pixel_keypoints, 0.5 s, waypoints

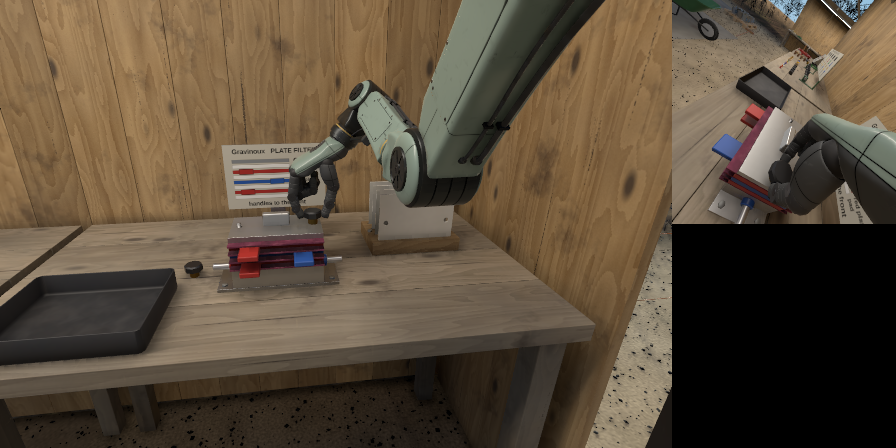R -53 -30 830, 0 93 38, -100 2 -5, 20, tips 20 29 148, 20 83 150, 8 54 76, -13 52 67. Base. Camera 1261, 0 -93 -37

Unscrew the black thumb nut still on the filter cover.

R474399499487477505466479494t499500500i500501500m500499500r500500500 B500500500
